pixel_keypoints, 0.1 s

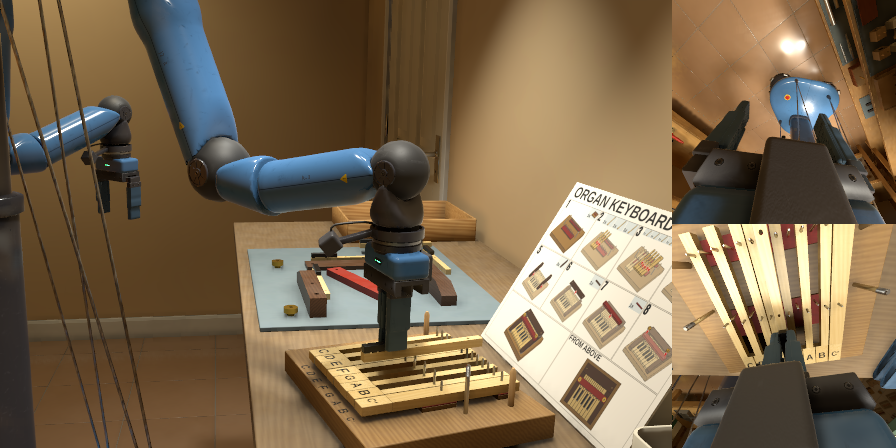R 75 151 979, -2 98 21, 37 20 -91, 10. L -498 -31 1703, -2 98 21, 82 14 -56, 94. Base. Camera 1300, 2 -98 -21

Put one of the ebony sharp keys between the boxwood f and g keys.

R559543501552670496558678505 L281401500 B500500500
